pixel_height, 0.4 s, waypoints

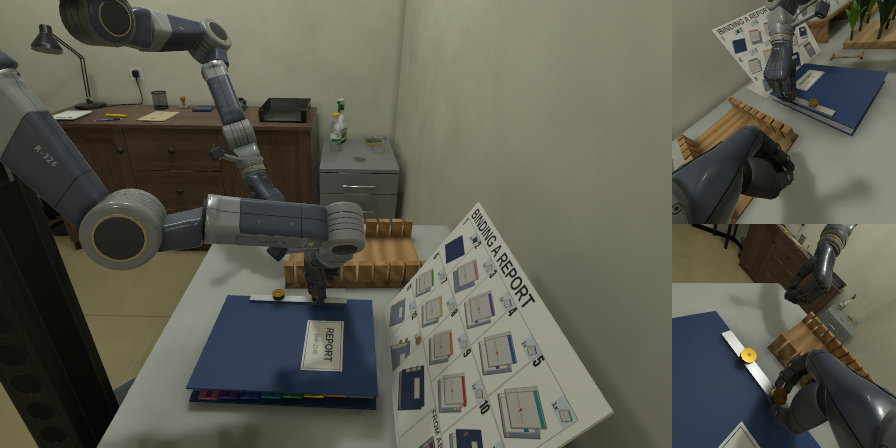R -33 500 628, 0 100 0, -29 0 96, 21, tips 15 26 124, 24 63 126, 6 63 125, -10 40 66, -21 39 60. L -179 463 810, -20 96 -22, -87 -7 49, 0, tips 15 -42 124, 22 -51 126, 4 -49 125, -12 -51 122, -28 -53 109. Base. Camera 561, 0 48 88, 100 -1 0

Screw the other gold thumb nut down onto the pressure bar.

R317293058500550500481t503529489i497485494m499485494r500500495l501501495 L258231098500500500501t500497499i500502499m500500500l500500500 B500500500
